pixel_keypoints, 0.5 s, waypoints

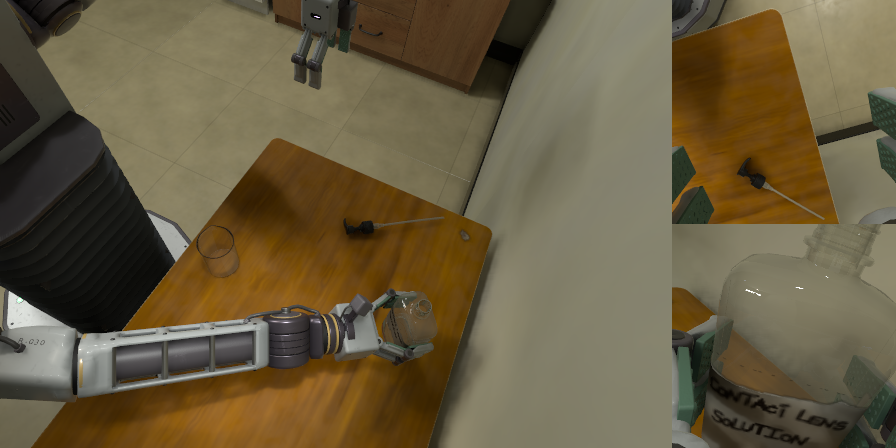R 135 178 703, 92 0 39, 20 85 -49, 80. L -25 -302 753, -9 51 85, 43 -75 50, 112. Camera 1524, 8 -51 -85

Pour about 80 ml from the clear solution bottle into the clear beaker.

R514657499566610497582686501 L490169500501235500470292500
